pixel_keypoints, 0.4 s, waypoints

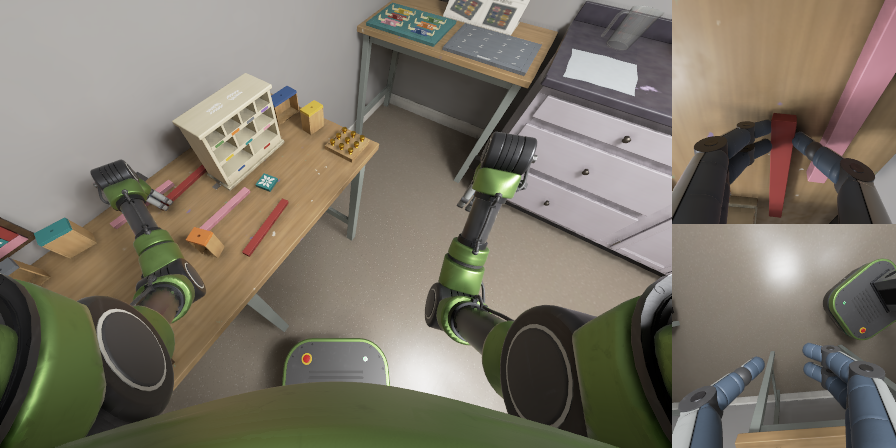R 373 -73 718, 1 50 86, -58 71 -41, 41, tips 0 -30 145, 12 28 147, -12 28 147. L -598 -77 881, 11 33 94, -86 -45 25, 20, tips 0 17 145, 12 -20 147, -12 -20 146. Base. Head 0 60. Camera 747, 0 -50 -87

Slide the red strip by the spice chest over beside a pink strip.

R653416500636448502626473498t500500500i500501500m500500500 L279471454310489458315495461t500492497i500509497m500507498 E501500
